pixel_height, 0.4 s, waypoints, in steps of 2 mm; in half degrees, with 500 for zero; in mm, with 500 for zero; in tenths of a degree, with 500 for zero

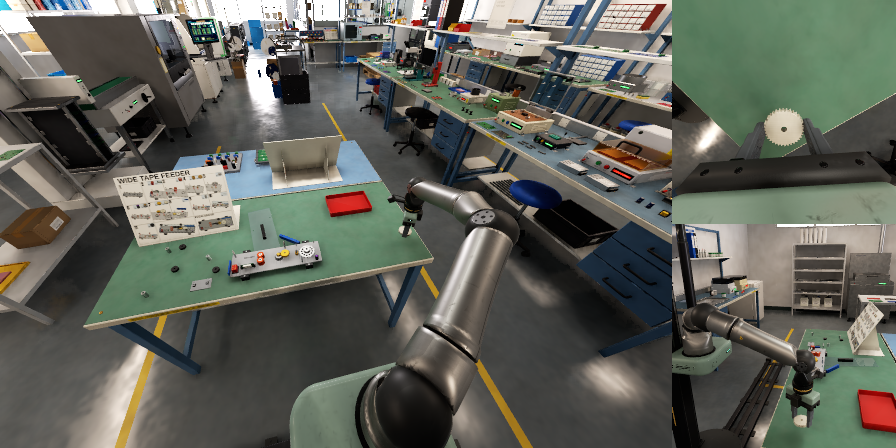R 304 700 688, 0 100 0, 30 0 95, 54. Base. Camera 1566, 0 70 72, 100 0 0

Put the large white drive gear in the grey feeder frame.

R375230444500500500490 B500500500
